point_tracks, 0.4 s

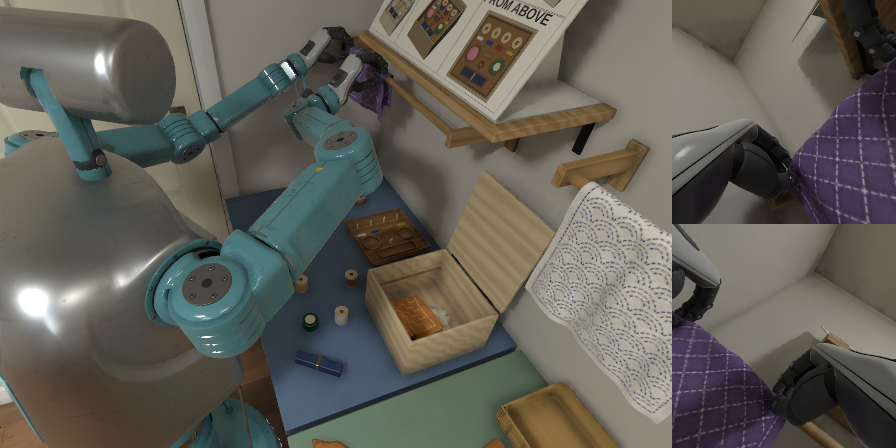R 99 -350 937, 81 -15 57, 23 -81 -54, 6, tips 16 36 123, 21 55 124, 4 59 125. L 32 -469 1071, 81 -15 57, -23 81 54, 4, tips 15 -38 123, 21 -57 124, 4 -57 124. Base. Camera 807, 2 -75 -67
0: (336.1, 70.0, 0.869)
1: (375.8, 79.2, 0.944)
2: (379.1, 67.8, 0.930)
3: (0.016, 0.036, 0.123)
4: (0.021, 0.055, 0.124)
5: (0.004, 0.059, 0.125)
10: (309.1, 42.6, 1.002)
11: (345.9, 52.2, 1.077)
12: (348.1, 42.9, 1.064)
13: (0.015, -0.038, 0.123)
14: (0.021, -0.057, 0.124)
15: (0.004, -0.057, 0.124)
base: (0.000, 0.000, 0.000)

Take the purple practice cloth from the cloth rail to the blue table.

0: (335.7, 70.2, 0.868)
1: (375.9, 77.9, 0.942)
2: (378.3, 69.2, 0.931)
3: (0.016, 0.045, 0.121)
4: (0.021, 0.051, 0.123)
5: (0.004, 0.056, 0.123)
10: (308.9, 42.5, 1.001)
11: (345.9, 51.5, 1.075)
12: (347.8, 43.7, 1.065)
13: (0.016, -0.048, 0.120)
14: (0.021, -0.051, 0.123)
15: (0.004, -0.054, 0.124)
